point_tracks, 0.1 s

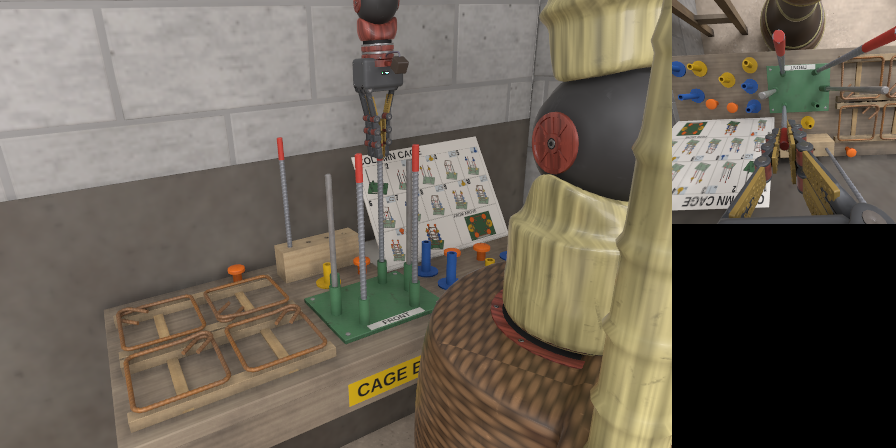R 93 -160 965, 5 94 35, -88 21 -42, 11. Base. Camera 518, -5 -94 -35
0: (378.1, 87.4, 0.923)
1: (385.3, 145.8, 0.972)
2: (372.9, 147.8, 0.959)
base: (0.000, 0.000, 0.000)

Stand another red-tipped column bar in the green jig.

0: (377.9, 87.3, 0.923)
1: (388.3, 145.2, 0.975)
2: (369.4, 148.3, 0.955)
